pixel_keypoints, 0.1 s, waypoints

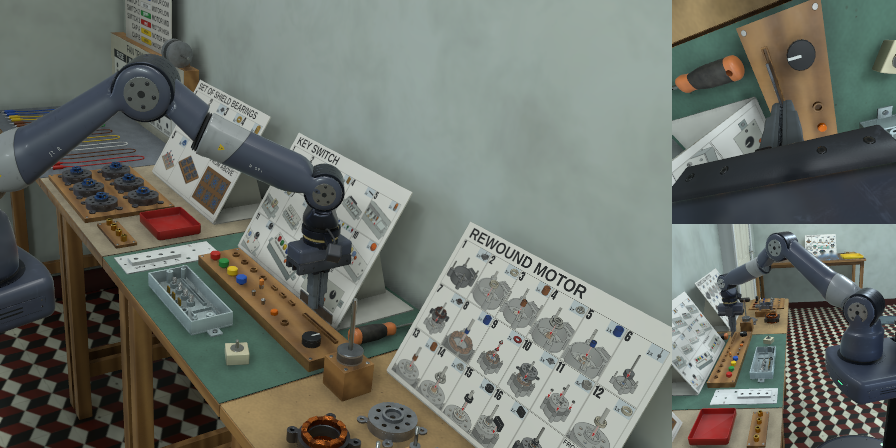R -37 142 1394, -7 92 38, -83 16 -53, 2. Base. Camera 747, 8 -92 -38

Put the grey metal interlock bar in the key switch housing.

R444505523445590521437592523 B500499500
